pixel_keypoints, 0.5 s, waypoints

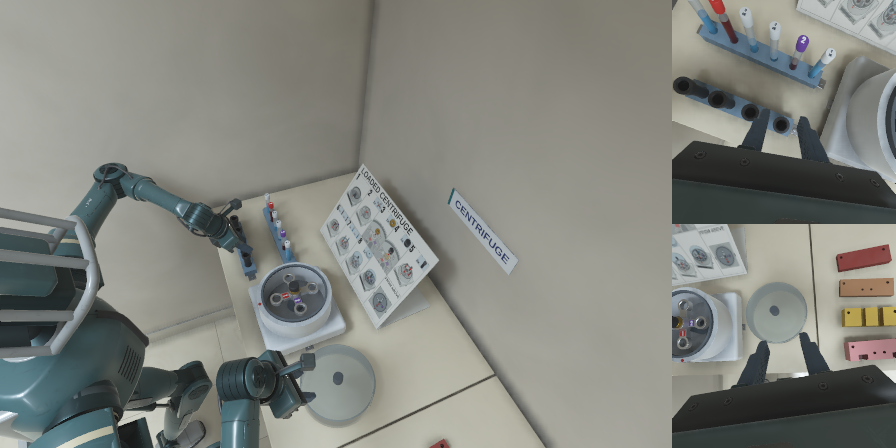R -67 327 778, 40 39 83, 52 65 -56, 43. L -279 61 1177, 38 39 84, 55 64 -54, 39. Base. Camera 1050, 3 -67 -75

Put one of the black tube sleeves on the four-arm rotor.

R435734500 L385523526414552524406533523 B500500500
